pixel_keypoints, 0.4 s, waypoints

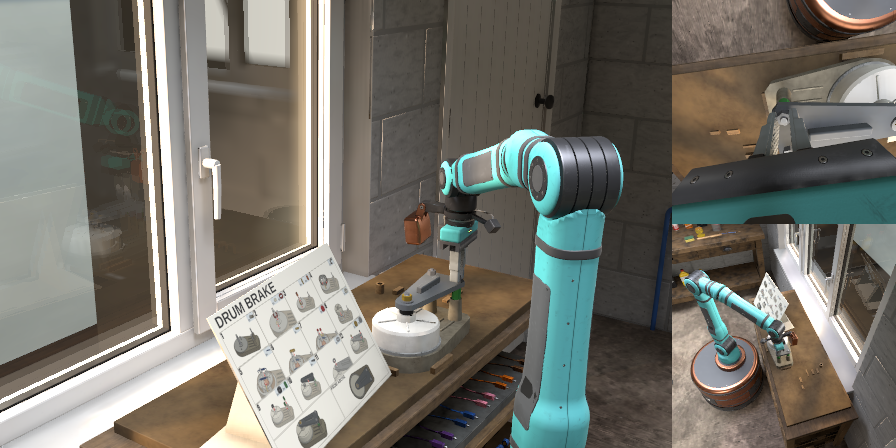R 269 113 1907, 0 95 30, -49 26 -83, 16. Base. Camera 1564, 1 -95 -31

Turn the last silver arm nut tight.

R622497500623574492614574508 B500500500
